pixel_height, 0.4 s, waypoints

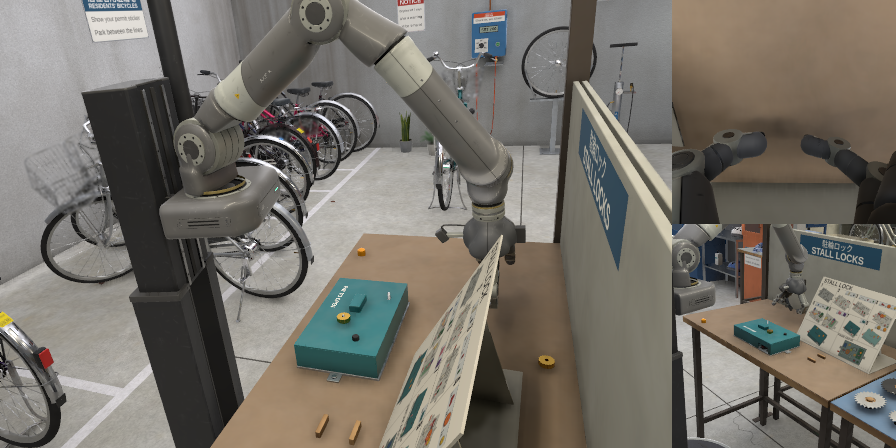R 267 538 861, 7 100 1, 34 -3 94, 35, tips 0 -30 157, 30 124 157, 0 28 160, -30 125 157. Base. Camera 599, -4 38 93, 99 10 0

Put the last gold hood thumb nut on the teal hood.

R537312061500505499501t500500500i500500500m500500500r500500500 B500500500
